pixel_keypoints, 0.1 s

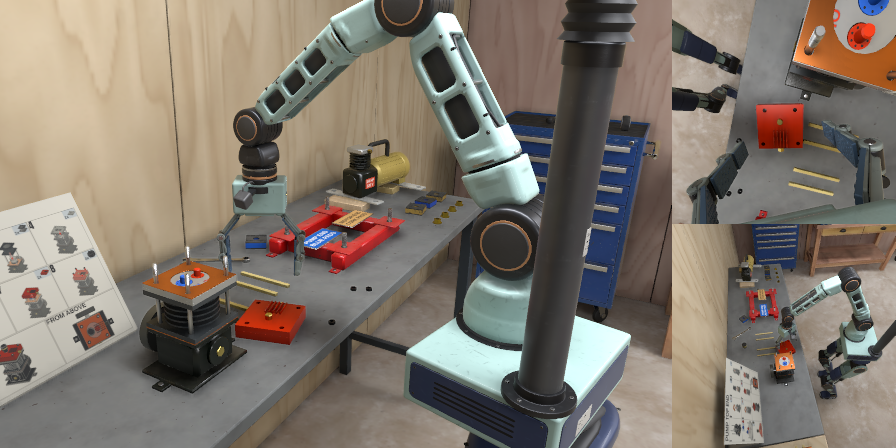R -142 88 1129, -1 94 34, -100 -1 -2, 121. Base. Camera 605, 2 -94 -34

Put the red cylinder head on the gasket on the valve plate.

R430500517466588508397581525 B500500500
